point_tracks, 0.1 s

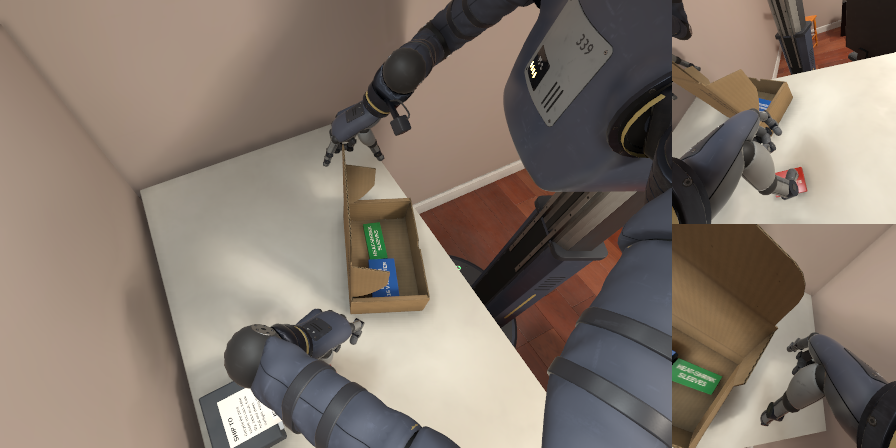R 36 -140 797, 11 51 85, -99 10 7, 72, tips 15 -12 123, 15 105 124, 6 43 74, -10 40 66, -22 39 59. L 8 231 632, 16 67 73, -62 64 -45, 38, tips 15 -10 114, 15 -84 115, 6 -44 74, -10 -41 66, -22 -39 60. Base. Camera 776, 0 -52 -85
0: (347.0, 116.5, 0.694)
1: (372.8, 156.0, 0.794)
2: (330.7, 160.7, 0.800)
3: (0.015, -0.012, 0.123)
4: (0.015, 0.105, 0.124)
5: (0.006, 0.043, 0.074)
6: (-0.010, 0.040, 0.066)
7: (-0.022, 0.039, 0.059)
10: (327.6, 324.5, 0.545)
11: (329.2, 371.2, 0.618)
12: (350.1, 343.9, 0.645)
13: (0.015, -0.010, 0.114)
14: (0.015, -0.084, 0.115)
15: (0.006, -0.044, 0.074)
16: (-0.010, -0.041, 0.066)
17: (-0.022, -0.039, 0.060)
base: (0.000, 0.000, 0.000)

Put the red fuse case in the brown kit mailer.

0: (346.9, 116.3, 0.695)
1: (372.7, 155.8, 0.794)
2: (330.7, 160.6, 0.800)
6: (-0.010, 0.040, 0.065)
7: (-0.021, 0.039, 0.059)
10: (314.0, 339.3, 0.568)
11: (308.6, 371.3, 0.656)
12: (332.0, 347.4, 0.678)
15: (0.006, -0.043, 0.074)
